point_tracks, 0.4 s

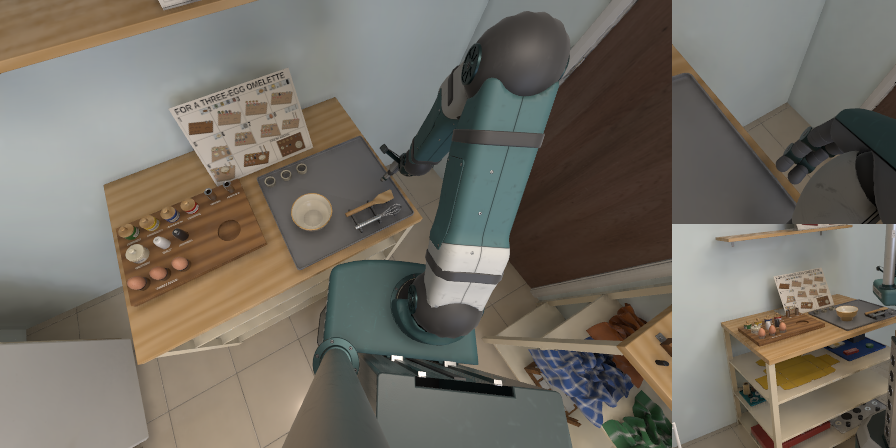R 184 -176 879, -41 31 86, 61 -60 51, 55, tips 15 14 124, 21 85 126, 4 84 125. Base. Camera 1727, 0 -39 -92
0: (410.8, 153.9, 0.777)
1: (382.2, 178.1, 0.860)
2: (393.1, 167.3, 0.899)
3: (0.015, 0.014, 0.124)
4: (0.021, 0.085, 0.126)
5: (0.004, 0.084, 0.125)
base: (0.000, 0.000, 0.000)

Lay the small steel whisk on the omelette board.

0: (408.7, 155.9, 0.788)
1: (378.4, 175.8, 0.867)
2: (387.4, 172.4, 0.899)
3: (0.015, 0.023, 0.124)
4: (0.021, 0.072, 0.126)
5: (0.004, 0.071, 0.125)
